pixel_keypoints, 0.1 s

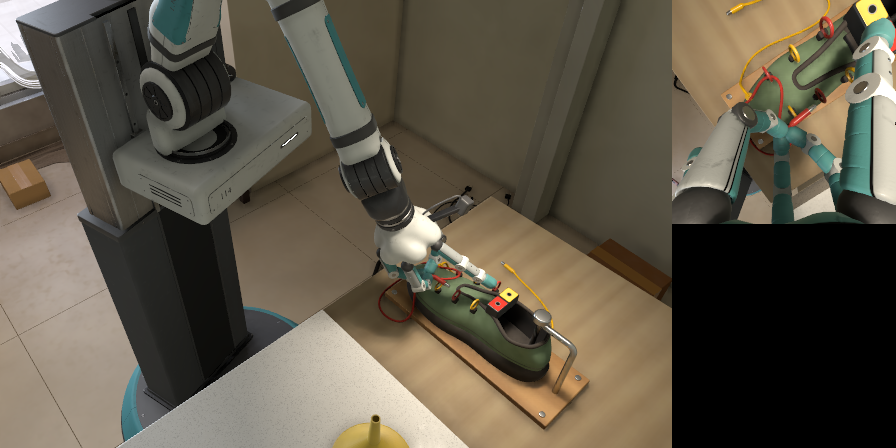R 151 84 967, 41 63 65, -66 70 -27, 0, tips 0 -7 135, 104 -34 137, 6 6 137, -6 3 137, -101 -33 138. Base. Camera 825, 0 -73 -69

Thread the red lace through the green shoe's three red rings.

R567509502595569503586585501t500505497i503499497m495496496r505497496l500500500 B500500500
